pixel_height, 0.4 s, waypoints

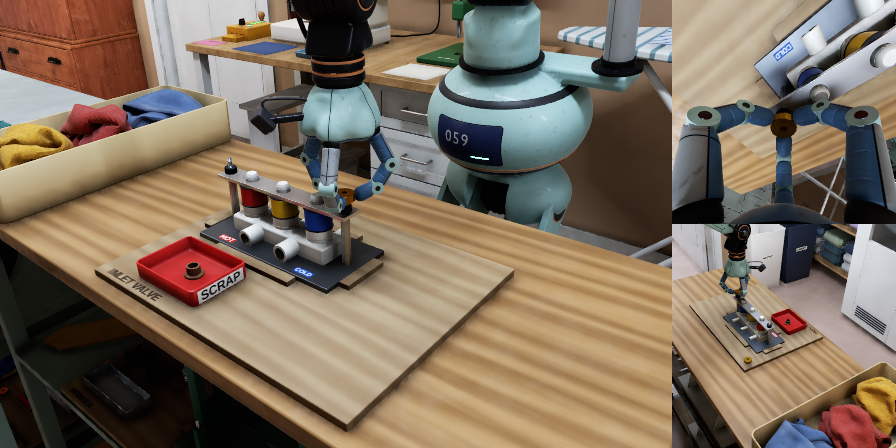R -3 325 677, 0 100 0, 28 0 96, 25, tips 0 -21 132, 18 9 132, -18 10 132. Base. Camera 436, -2 46 89, 100 4 0

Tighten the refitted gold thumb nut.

R343200112500485500507t500496500i504503500m497502500
